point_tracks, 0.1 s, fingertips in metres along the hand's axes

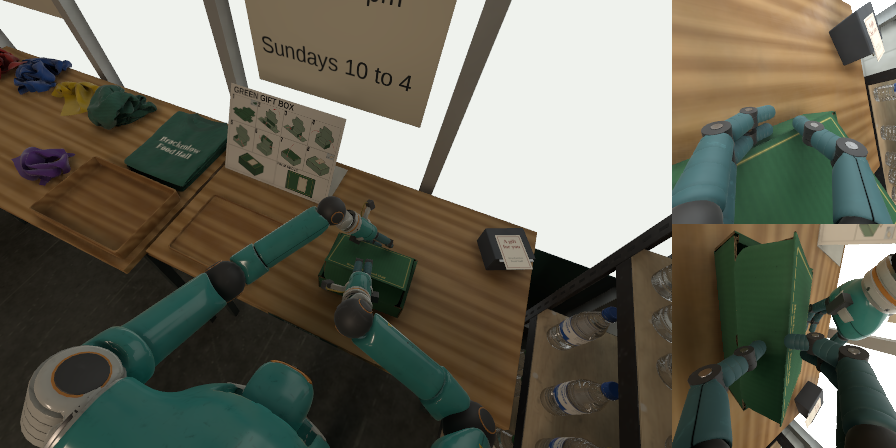R 65 132 832, 14 -18 97, 17 -96 -21, 29, tips 0 -29 145, 12 8 135, -12 26 146. L 142 55 952, 65 37 66, 63 21 -75, 20, tips 0 18 146, 12 -18 147, -12 -20 147. Base. Camera 904, 2 -56 -83
0: (356.8, 292.8, 0.715)
1: (358.4, 283.2, 0.837)
2: (362.0, 265.6, 0.827)
3 thumb: (0.000, -0.029, 0.145)
4 index: (0.012, 0.008, 0.135)
5 middle: (-0.012, 0.026, 0.146)
10: (358.6, 226.9, 0.873)
11: (388.5, 243.7, 0.937)
12: (378.4, 240.1, 0.967)
13 thumb: (0.000, 0.018, 0.146)
14 index: (0.012, -0.018, 0.147)
15 middle: (-0.012, -0.020, 0.147)
base: (0.000, 0.000, 0.000)

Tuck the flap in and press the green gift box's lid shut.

0: (355.9, 296.5, 0.738)
1: (358.3, 287.0, 0.860)
2: (361.5, 270.8, 0.851)
3 thumb: (0.000, -0.020, 0.143)
4 index: (0.012, 0.023, 0.146)
5 middle: (-0.012, 0.022, 0.145)
10: (358.1, 229.1, 0.873)
11: (387.6, 245.5, 0.939)
12: (377.7, 242.4, 0.967)
13 thumb: (0.000, 0.018, 0.145)
14 index: (0.012, -0.018, 0.146)
15 middle: (-0.012, -0.017, 0.146)
